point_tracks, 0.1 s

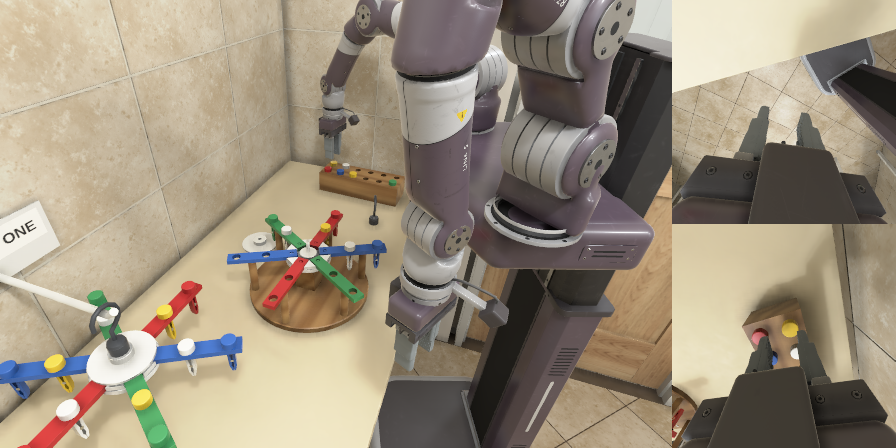R -10 -240 1326, -1 83 55, 51 -47 72, 34. L 116 185 580, 0 82 57, 72 -39 57, 38. Base. Camera 1465, 1 -83 -56
0: (332.0, 116.5, 1.260)
1: (327.7, 154.3, 1.307)
2: (336.0, 148.9, 1.345)
10: (424.3, 289.1, 0.512)
11: (425.2, 337.5, 0.597)
12: (401.5, 360.2, 0.564)
base: (0.000, 0.000, 0.000)

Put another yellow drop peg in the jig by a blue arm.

0: (332.7, 115.9, 1.267)
1: (328.6, 153.5, 1.315)
2: (336.8, 147.9, 1.354)
10: (424.1, 289.4, 0.512)
11: (425.0, 337.8, 0.597)
12: (401.3, 360.4, 0.563)
